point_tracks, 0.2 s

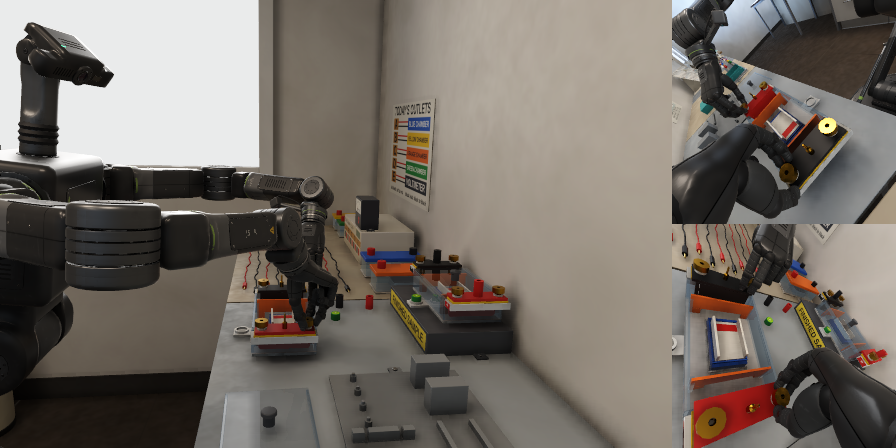R -55 182 944, -2 98 19, 59 -14 80, 15, tips 11 32 124, 24 61 125, 5 62 125, -10 42 56, -22 41 51. L -83 134 1186, -3 98 19, 16 -19 97, 32, tips 15 -23 124, 24 -70 125, 7 -70 125, -10 -40 66, -21 -39 60. Base. Camera 442, 3 -98 -19
0: (306.7, 258.0, 0.921)
1: (300.1, 322.0, 0.930)
2: (311.9, 316.5, 0.958)
3: (0.011, 0.032, 0.124)
4: (0.024, 0.061, 0.125)
5: (0.005, 0.062, 0.125)
6: (-0.010, 0.042, 0.056)
7: (-0.022, 0.041, 0.051)
10: (300.6, 230.1, 1.163)
11: (302.3, 276.2, 1.211)
12: (297.5, 282.6, 1.161)
13: (0.015, -0.023, 0.124)
14: (0.024, -0.070, 0.125)
15: (0.007, -0.070, 0.125)
16: (-0.010, -0.040, 0.066)
17: (-0.021, -0.039, 0.060)
base: (0.000, 0.000, 0.000)

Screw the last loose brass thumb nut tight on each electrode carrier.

0: (306.9, 257.8, 0.921)
1: (300.2, 321.8, 0.930)
2: (312.1, 316.3, 0.958)
3: (0.010, 0.031, 0.124)
4: (0.024, 0.062, 0.125)
5: (0.005, 0.063, 0.125)
6: (-0.011, 0.042, 0.056)
7: (-0.021, 0.041, 0.051)
10: (299.3, 230.1, 1.163)
11: (299.8, 277.9, 1.198)
12: (297.5, 280.9, 1.175)
13: (0.015, -0.035, 0.124)
14: (0.024, -0.058, 0.125)
15: (0.007, -0.059, 0.125)
